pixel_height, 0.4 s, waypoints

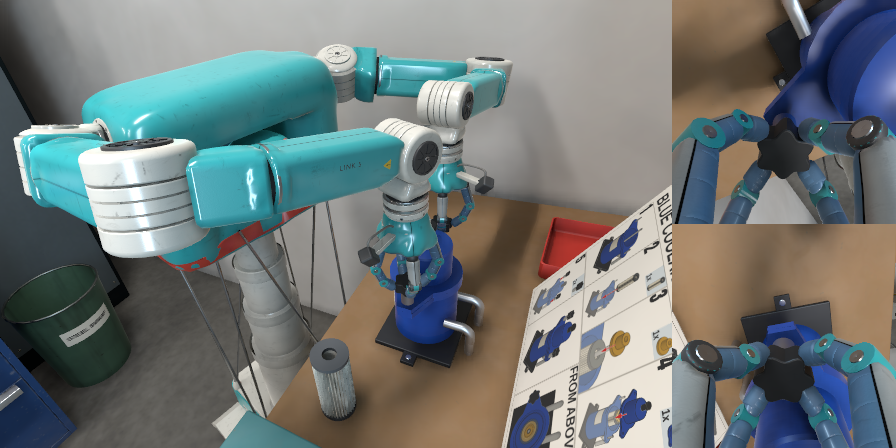R 60 413 458, 0 100 1, -8 -1 100, 30, tips 0 -22 122, 22 0 122, 0 22 123, -22 0 123. L 146 412 612, 0 100 0, -22 0 -98, 31, tips 0 22 122, 23 0 122, 0 -22 122, -23 0 123. Base. Camera 596, -6 54 84, 99 12 0

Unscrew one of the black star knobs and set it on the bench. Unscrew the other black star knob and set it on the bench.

R406280184500392499486t500520489i470500482m500470482r531500481 L440219185500392500485t500484492i475501486m500524487r527501485
